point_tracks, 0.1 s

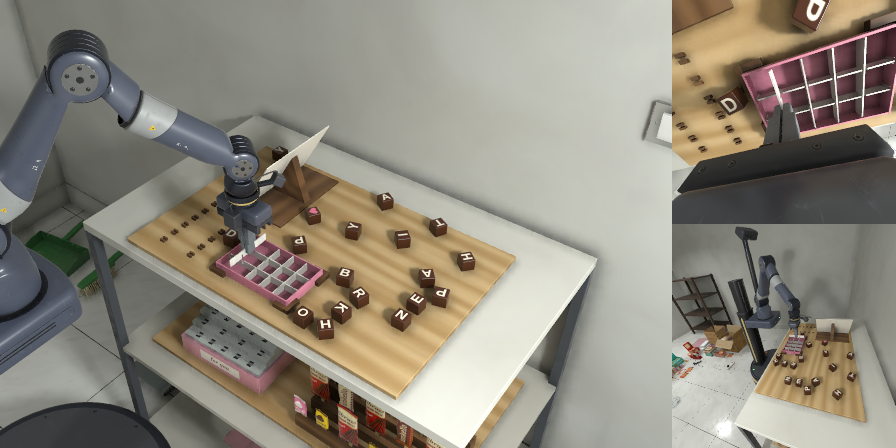R -185 46 1562, 0 77 64, 80 39 -46, 1. Base. Camera 1085, 0 -77 -63
0: (242.3, 199.8, 1.485)
1: (243.1, 242.8, 1.566)
2: (250.6, 246.9, 1.557)
base: (0.000, 0.000, 0.000)

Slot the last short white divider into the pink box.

0: (242.4, 202.4, 1.489)
1: (243.4, 245.4, 1.570)
2: (250.4, 249.2, 1.561)
